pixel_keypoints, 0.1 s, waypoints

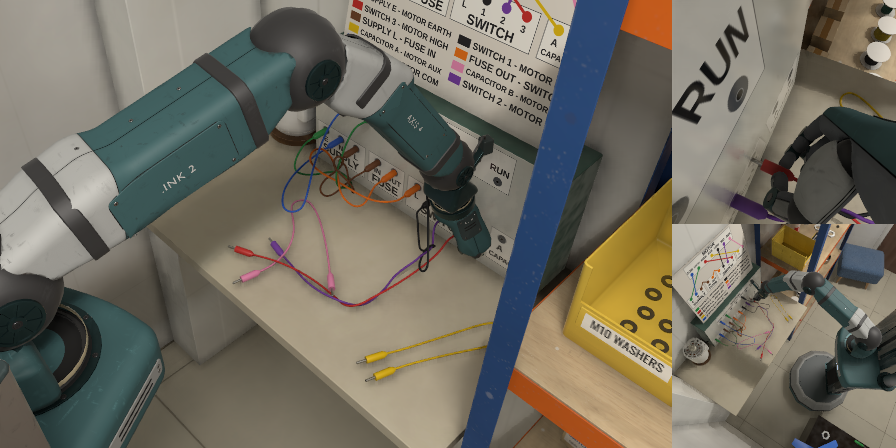R 202 15 1205, -10 4 99, 51 86 1, 1, tips 18 35 106, 19 56 108, 7 46 62. Base. Camera 1717, 1 -72 -70

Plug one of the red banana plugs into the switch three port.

R640510500619504501623517501t501512494i503489492m500499501 B500500500
